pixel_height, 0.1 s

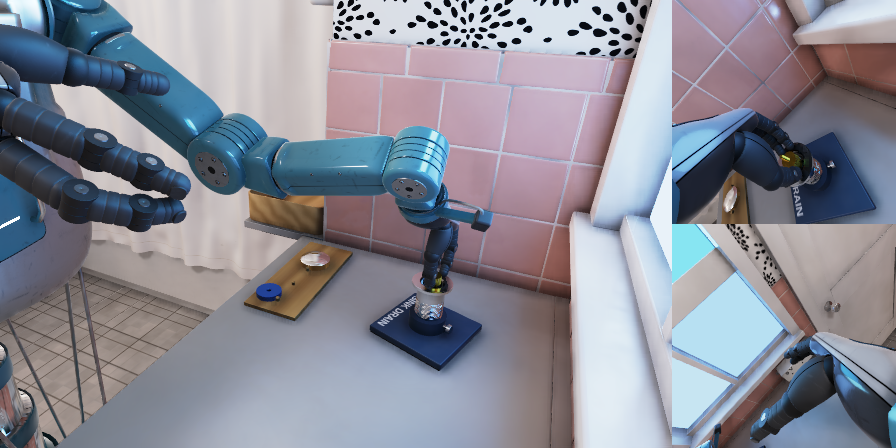R -108 73 281, 84 33 43, 32 34 -88, 96, tips 15 -12 123, 21 106 124, 4 106 125. L 160 360 593, 0 100 -1, -46 -1 -89, 26, tips 15 -26 124, 24 -67 125, 6 -67 125. Base. Camera 469, 1 43 90, 100 -3 0

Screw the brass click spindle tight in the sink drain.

R157130395500500500500 L433272110501484500499t500499500i500500500m500501500 B500500500
